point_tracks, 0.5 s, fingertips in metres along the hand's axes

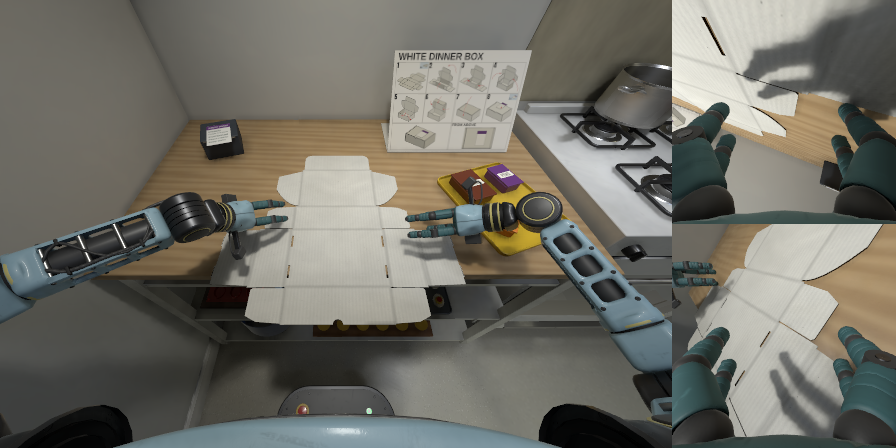R 211 0 601, -77 9 64, 63 -10 77, 104, tips 19 -61 132, 19 60 131, -19 61 130, -19 -60 131. L -193 -19 632, 27 -4 96, -94 21 27, 104, tips 19 60 131, 19 -60 131, -19 -60 131, -19 60 131. Base. Head 0 52. Camera 1373, 0 -61 -79
0: (476.8, 217.8, 0.525)
1: (411.4, 225.7, 0.553)
2: (429.6, 220.4, 0.649)
3 thumb: (0.019, -0.061, 0.132)
4 index: (0.019, 0.060, 0.131)
5 middle: (-0.019, 0.061, 0.130)
6 ring: (-0.019, -0.060, 0.131)
10: (228.0, 216.2, 0.516)
11: (240.0, 220.7, 0.649)
12: (281.4, 210.3, 0.615)
13 thumb: (0.019, 0.060, 0.131)
14 index: (0.019, -0.060, 0.131)
15 middle: (-0.019, -0.060, 0.131)
16 ring: (-0.019, 0.060, 0.131)
base: (0.000, 0.000, 0.000)
head: (-0.002, 0.908)

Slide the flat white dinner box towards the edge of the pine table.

0: (480.7, 207.8, 0.511)
1: (414.0, 215.3, 0.541)
2: (430.9, 213.0, 0.632)
3 thumb: (0.019, -0.057, 0.132)
4 index: (0.019, 0.056, 0.131)
5 middle: (-0.019, 0.056, 0.131)
6 ring: (-0.019, -0.056, 0.131)
10: (232.1, 215.6, 0.473)
11: (241.8, 220.6, 0.605)
12: (288.3, 210.5, 0.574)
13 thumb: (0.019, 0.062, 0.130)
